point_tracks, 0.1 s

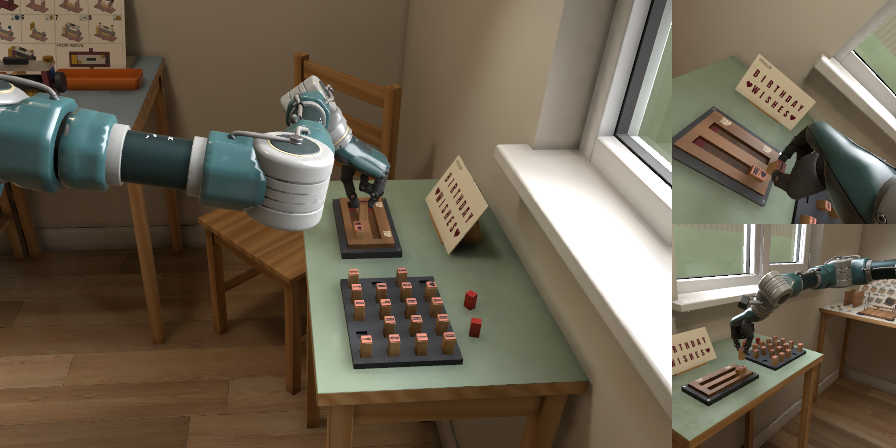R 51 -41 1168, -3 84 53, 100 -2 9, 4, tips 15 32 124, 16 59 125, 7 44 64, -10 41 57, -22 41 51. Base. Camera 687, 3 -85 -53
0: (367.0, 140.5, 1.103)
1: (356.6, 200.5, 1.166)
2: (369.5, 200.3, 1.169)
3: (0.015, 0.032, 0.124)
4: (0.016, 0.059, 0.125)
5: (0.007, 0.044, 0.064)
6: (-0.010, 0.041, 0.057)
7: (-0.022, 0.041, 0.051)
base: (0.000, 0.000, 0.000)

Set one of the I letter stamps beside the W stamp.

0: (362.0, 137.2, 1.137)
1: (353.3, 195.6, 1.201)
2: (363.9, 195.4, 1.203)
3: (0.016, 0.041, 0.122)
4: (0.017, 0.050, 0.123)
5: (0.007, 0.045, 0.062)
6: (-0.010, 0.043, 0.056)
7: (-0.021, 0.041, 0.051)
